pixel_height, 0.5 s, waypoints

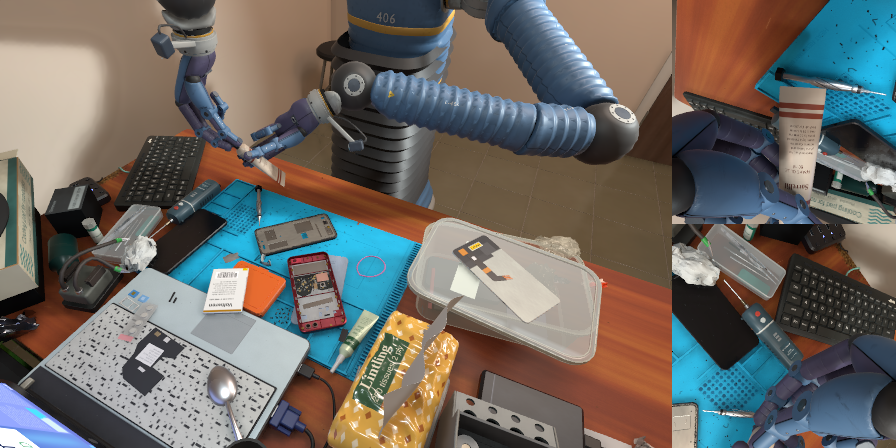R -184 346 578, 51 84 -20, -77 54 34, 5, tips 15 29 144, 24 47 142, 6 51 143, -9 34 62. L -158 384 585, -74 8 -67, 46 -66 -59, 20, tips 16 -20 145, 23 -58 140, 7 -52 143, -9 -35 58. Camera 521, 1 69 72, 100 -1 0

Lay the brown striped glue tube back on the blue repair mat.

R229139176500500500506t500496500i500503500m501503500r500500499 L248155137500500500485t500492500i500500500m499510495r500499500
